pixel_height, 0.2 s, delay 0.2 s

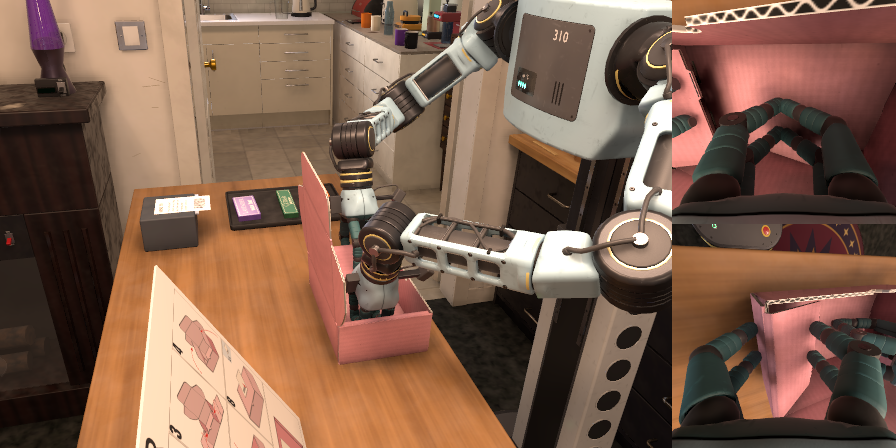R 54 516 872, 8 94 -34, 22 -35 -91, 53, tips 18 -35 131, 19 34 131, -19 35 131, -19 -35 131. L 58 555 749, -9 93 37, 21 38 -90, 0, tips 18 2 128, 19 -6 131, -19 -6 132, -19 2 128. Base. Camera 570, 1 45 89, 100 -1 0

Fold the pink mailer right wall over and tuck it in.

R359260047506500501484t500507499i500490498m500490499r500510499 L365318009500500500500t500480487i500538470m500538470r500469476 B500500500
